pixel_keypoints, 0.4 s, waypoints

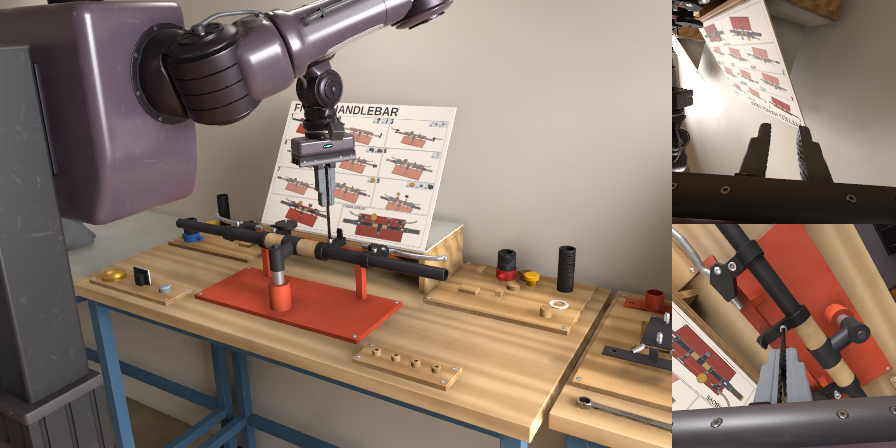R -19 -47 1204, 5 95 32, -92 17 -36, 4. L -343 -164 1459, 100 1 8, -7 -31 95, 25. Base. Camera 545, -5 -95 -32

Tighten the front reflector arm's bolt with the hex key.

R489368500496462493488461507 L298392500353390500350396500 B500500500
